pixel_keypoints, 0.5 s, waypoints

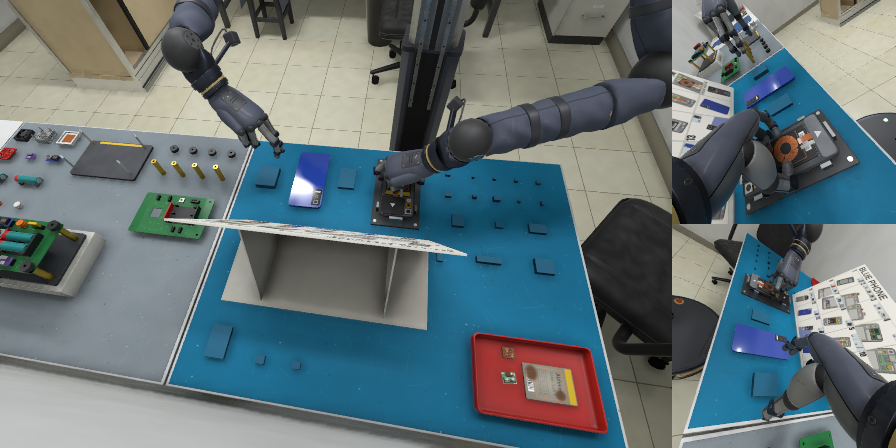R -174 -188 734, 6 49 87, 84 45 -31, 94, tips 15 -8 124, 24 101 126, 6 102 125, -10 40 66, -21 39 60. L 148 -100 759, 8 36 93, 99 10 -13, 25, tips 16 -19 107, 16 -74 108, 6 -45 62, -10 -42 56, -22 -42 51. Base. Camera 649, -5 -49 -87

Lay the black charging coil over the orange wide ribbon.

R407311500404362501444391499t500499500i500500500r500500500l500500500 L566396508572439506550436507t500501500i500498500m500500500r500500500l501501501 B500500500
